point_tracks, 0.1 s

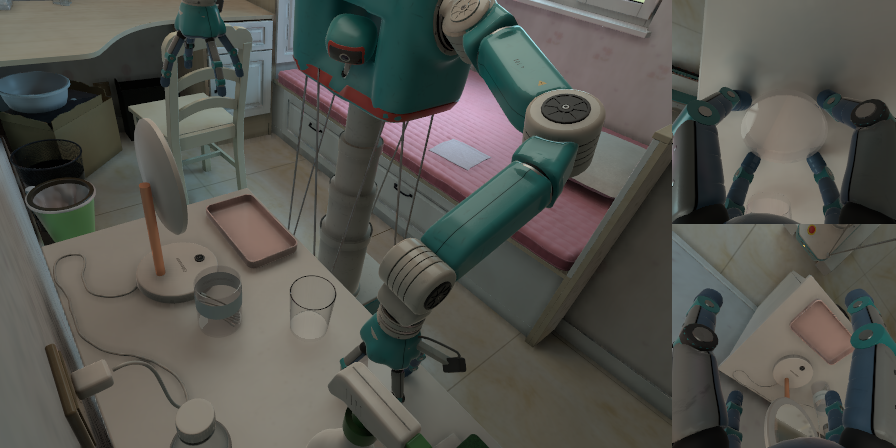R -247 -277 801, -12 78 61, 61 55 -58, 126, tips 0 -73 123, 72 0 123, 0 72 123, -72 0 123. L 62 224 639, -16 76 62, 24 64 -73, 76, tips 0 46 124, 45 0 123, 0 -43 124, -42 0 123. Camera 574, 12 -78 -61
0: (198.1, 4.9, 0.727)
1: (187.2, 62.1, 0.843)
2: (220.8, 89.2, 0.759)
3: (0.000, -0.073, 0.123)
4: (0.072, 0.000, 0.123)
5: (0.000, 0.072, 0.123)
6: (-0.072, 0.000, 0.123)
10: (396.1, 323.5, 0.564)
11: (386.7, 403.5, 0.604)
12: (366.7, 345.8, 0.674)
13: (0.000, 0.046, 0.124)
14: (0.045, 0.000, 0.123)
15: (0.000, -0.043, 0.124)
16: (-0.042, 0.000, 0.123)

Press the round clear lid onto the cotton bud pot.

0: (198.1, 4.9, 0.727)
1: (187.1, 62.2, 0.843)
2: (220.8, 89.3, 0.759)
10: (396.0, 323.7, 0.564)
11: (384.5, 397.5, 0.611)
12: (368.4, 351.0, 0.667)
13: (0.000, 0.035, 0.122)
14: (0.030, 0.000, 0.121)
15: (0.000, -0.027, 0.121)
16: (-0.026, 0.000, 0.120)
